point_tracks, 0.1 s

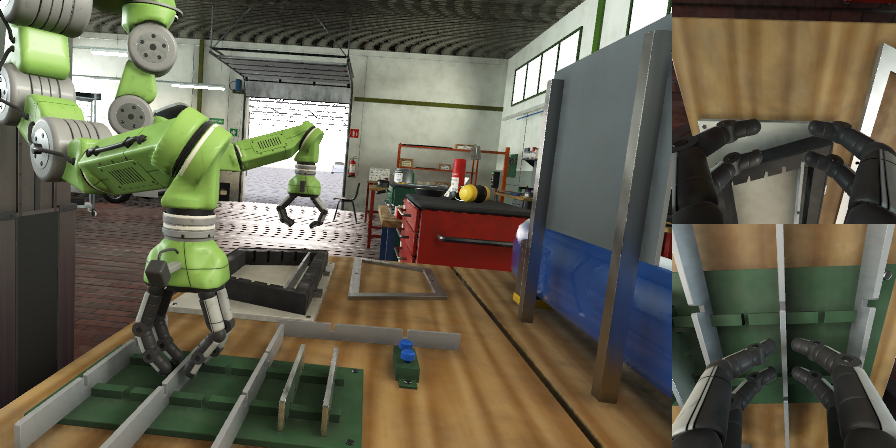R -184 163 595, -8 99 12, -99 -8 6, 15, tips 18 -15 147, 18 16 147, -18 16 147, -18 -16 146. L -98 10 1399, -8 99 13, 99 9 -6, 46, tips 18 31 131, 18 -31 131, -18 -31 131, -18 31 131. Base. Camera 288, 8 -99 -12
0: (187.1, 260.5, 0.580)
1: (197.4, 359.1, 0.594)
2: (169.0, 356.2, 0.596)
3: (0.018, -0.015, 0.147)
4: (0.018, 0.016, 0.147)
5: (-0.018, 0.016, 0.147)
6: (-0.018, -0.016, 0.146)
10: (303.5, 184.3, 1.384)
11: (312.1, 227.4, 1.397)
12: (289.2, 225.4, 1.401)
13: (0.018, 0.031, 0.131)
14: (0.018, -0.031, 0.131)
15: (-0.018, -0.031, 0.131)
16: (-0.018, 0.031, 0.131)
base: (0.000, 0.000, 0.000)

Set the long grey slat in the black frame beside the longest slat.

0: (186.6, 263.5, 0.581)
1: (193.4, 361.6, 0.595)
2: (172.2, 359.4, 0.596)
3: (0.018, -0.010, 0.147)
4: (0.018, 0.011, 0.147)
5: (-0.018, 0.011, 0.147)
6: (-0.018, -0.011, 0.146)
10: (303.5, 184.4, 1.384)
11: (312.0, 227.4, 1.397)
12: (289.2, 225.5, 1.401)
